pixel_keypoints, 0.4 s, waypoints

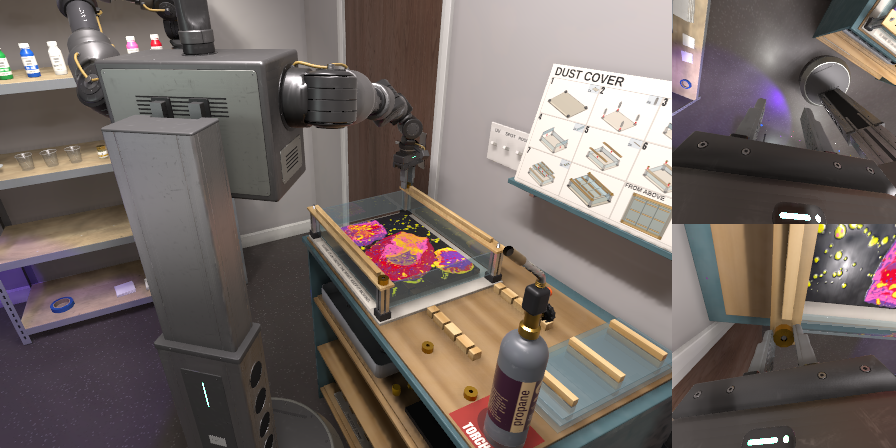R 256 -145 1535, 4 88 48, -74 34 -58, 26. L -449 -396 1346, 3 88 48, 62 36 -70, 50. Base. Camera 1588, -3 -88 -48

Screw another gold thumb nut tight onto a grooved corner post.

R571391500574437495566440505 L350251500 B500500500
